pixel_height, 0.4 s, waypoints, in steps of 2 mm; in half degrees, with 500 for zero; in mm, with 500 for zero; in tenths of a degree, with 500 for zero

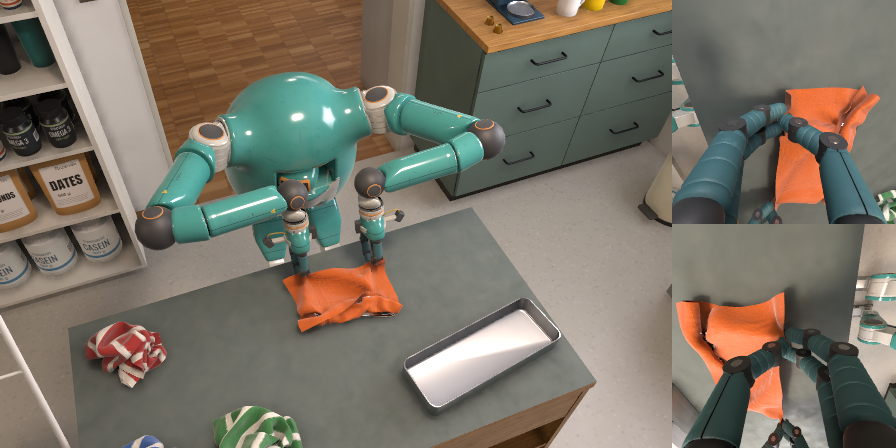R -91 1198 881, 6 98 -19, -28 20 94, 0, tips 0 1 144, 12 9 145, -12 3 147. L 88 1199 921, 7 98 -19, 28 -20 -94, 0, tips 0 2 145, 12 -5 147, -12 -9 145. Base. Camera 2101, -1 76 66, 100 1 0

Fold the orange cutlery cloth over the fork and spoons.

R302271454501499500500t500514492i500493497m500485492 L373258454501500500500t500484491i500516493m500509496 B500500500
